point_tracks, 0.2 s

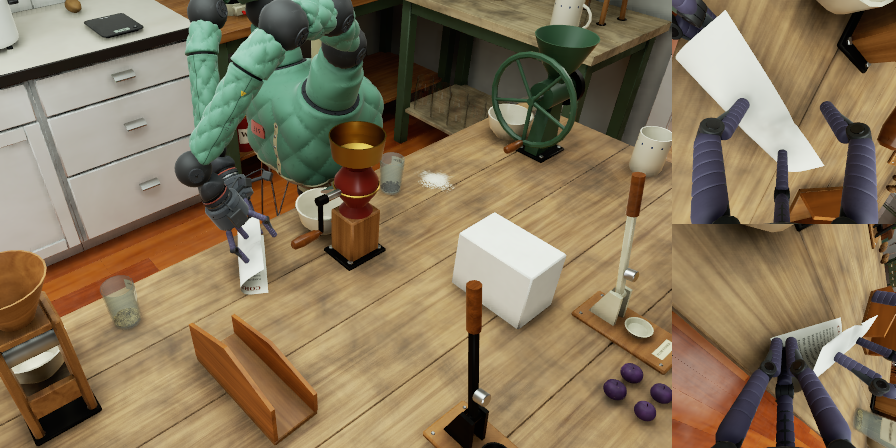R -200 19 1493, 49 87 -8, 41 -30 -86, 6. L -189 46 1384, 45 66 60, 88 -43 -19, 87. Camera 958, 0 -78 -62
0: (233.4, 189.6, 1.502)
1: (254.5, 232.1, 1.505)
2: (257.5, 229.0, 1.482)
10: (225.6, 207.9, 1.312)
11: (274.1, 232.7, 1.374)
12: (234.9, 252.2, 1.394)

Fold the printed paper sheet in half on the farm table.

0: (234.0, 190.4, 1.506)
1: (254.9, 232.9, 1.510)
2: (258.2, 229.7, 1.486)
10: (226.1, 211.6, 1.319)
11: (274.9, 235.6, 1.380)
12: (236.3, 255.5, 1.401)
